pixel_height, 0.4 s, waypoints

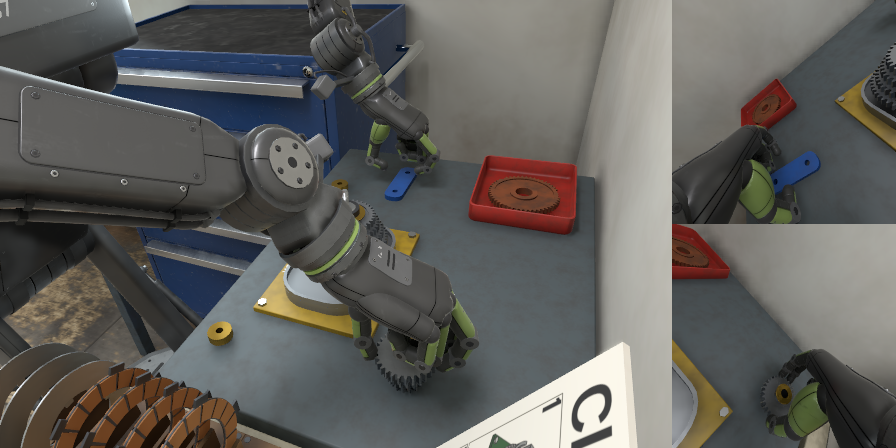R 38 363 302, 0 100 0, 99 0 -14, 54, tips 15 13 125, 24 82 126, 6 81 125, -10 40 66, -22 39 60. L 77 387 688, 0 100 0, -92 0 39, 28, tips 16 -17 107, 16 -76 108, 6 -44 74, -10 -40 66, -22 -39 60. Base. Camera 410, -5 57 82, 100 8 0

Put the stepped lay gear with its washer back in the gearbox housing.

R405350046500499499481t502526495i499487498m500487497r500500497l501500498 L400172023499500500499t500500500i500500500m500500500r500500500l501500499 B500500500
